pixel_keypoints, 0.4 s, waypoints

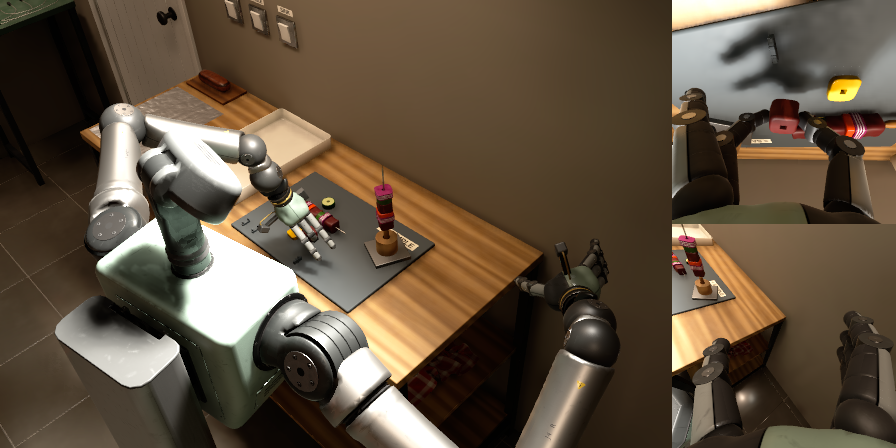R 414 84 1255, 12 -30 95, 91 -35 -23, 126, tips 0 -75 145, 23 74 147, 0 74 147, -23 74 147. L -70 22 1757, 40 58 71, -49 -52 70, 29, tips 0 24 145, 23 -90 140, 0 -22 146, -23 -90 140. Base. Camera 1249, -9 -74 -66

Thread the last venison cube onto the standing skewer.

R735604500683585500760546500 L454427462474468461479478466t500495499i500503502m500509498r500500500 B500500500
